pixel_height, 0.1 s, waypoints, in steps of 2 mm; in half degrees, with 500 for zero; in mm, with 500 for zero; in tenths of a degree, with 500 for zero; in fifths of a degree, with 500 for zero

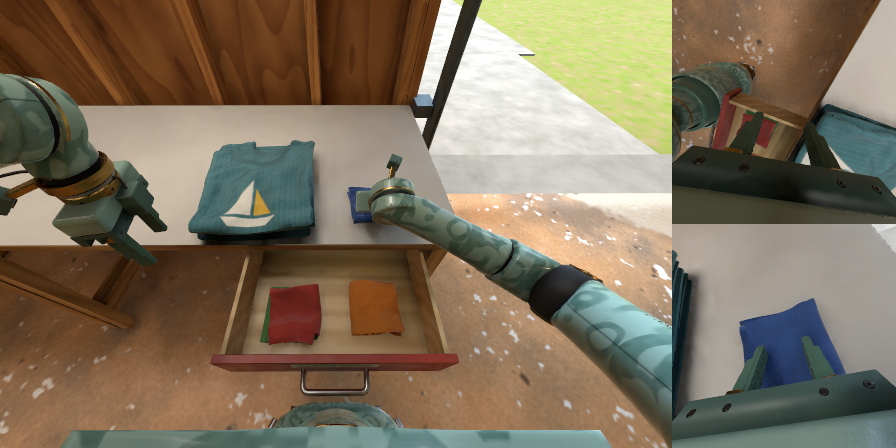R 101 456 438, 0 71 70, 100 0 0, 49. L -303 324 220, 0 100 0, -18 0 98, 56. Base. Head 0 52. Camera 1296, 0 78 62, 100 0 0

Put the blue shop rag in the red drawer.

R373209420500499501500 L152241485500499500500 B500500500
